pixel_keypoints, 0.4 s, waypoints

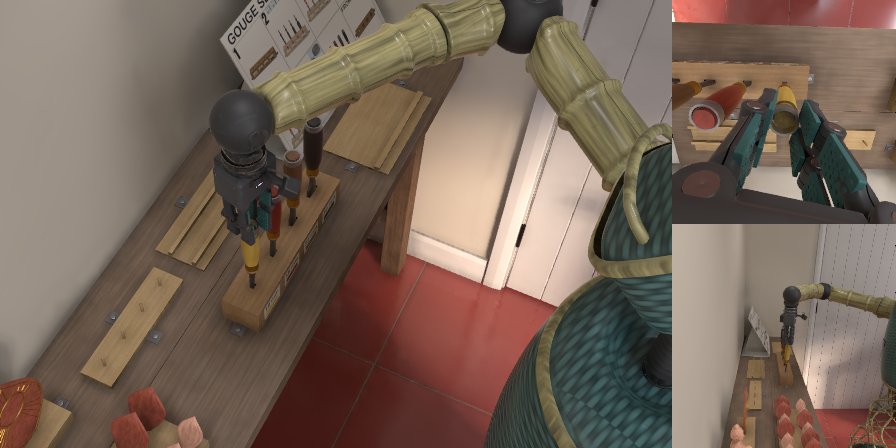R -134 -4 1540, -2 58 81, -65 61 -46, 24. Base. Camera 1497, 3 -58 -81

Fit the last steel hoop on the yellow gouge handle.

R409428505418494501409506508 B500500500
